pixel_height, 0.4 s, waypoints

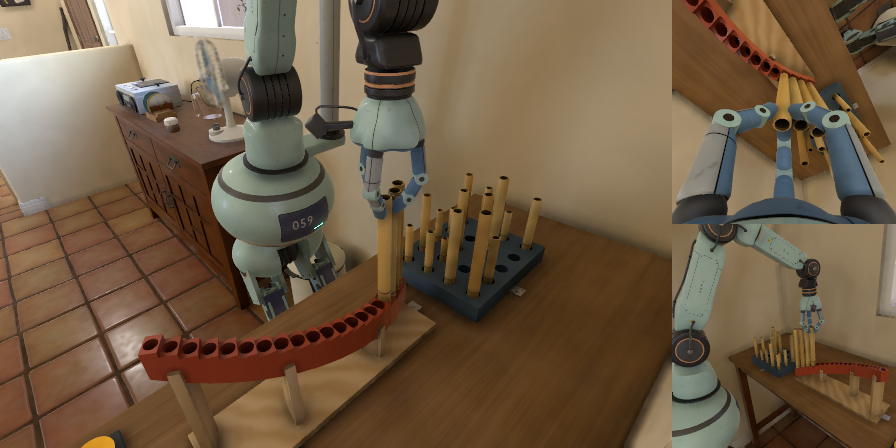R 52 258 464, -3 100 -1, 47 2 88, 13, tips 0 -16 146, 12 7 145, -12 7 145. Base. Camera 520, -3 52 85, 100 7 0

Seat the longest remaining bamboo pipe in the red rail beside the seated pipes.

R385212247500500500487t500516492i483488489m516488489 B500500500
